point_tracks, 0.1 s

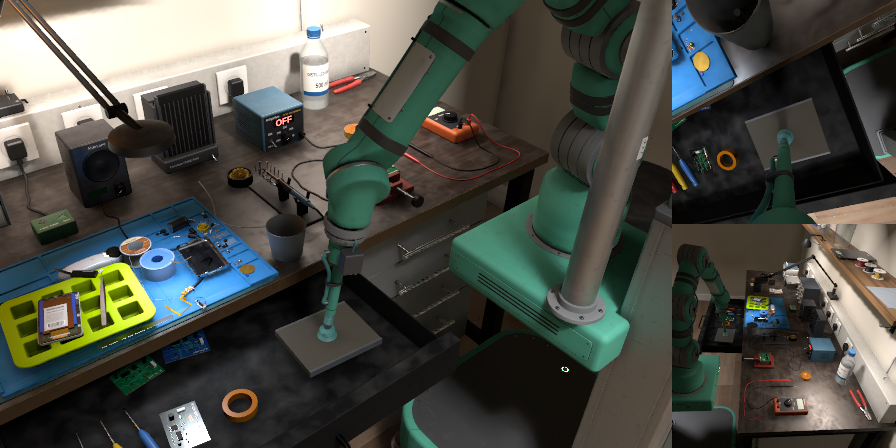R -18 188 1062, -15 84 53, 91 -9 40, 0. Camera 805, 0 -81 -58
0: (335.3, 279.2, 0.999)
1: (318.8, 337.3, 1.058)
2: (329.9, 335.3, 1.066)

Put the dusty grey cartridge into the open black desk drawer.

0: (336.0, 289.8, 1.013)
1: (319.1, 346.5, 1.071)
2: (330.0, 344.6, 1.080)
